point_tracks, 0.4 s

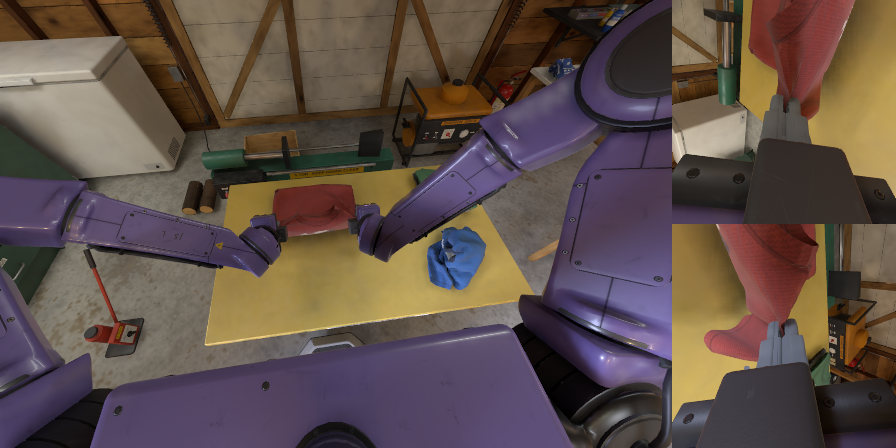R 68 -20 627, -9 -22 97, -9 -97 -23, 4. L -169 6 611, -9 -22 97, 10 97 23, 4. Base. Head -8 58. Camera 687, 0 -53 -85
0: (369.4, 225.9, 0.510)
1: (359.6, 220.1, 0.629)
2: (359.0, 211.8, 0.624)
10: (263.5, 237.7, 0.494)
11: (273.8, 229.5, 0.614)
12: (272.5, 221.1, 0.608)
base: (0.000, 0.000, 0.000)
head: (-0.138, 1.011)

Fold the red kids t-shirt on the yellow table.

0: (369.5, 227.9, 0.510)
1: (359.7, 222.1, 0.630)
2: (359.1, 213.0, 0.624)
10: (263.7, 239.1, 0.495)
11: (273.8, 230.2, 0.614)
12: (272.7, 223.2, 0.610)
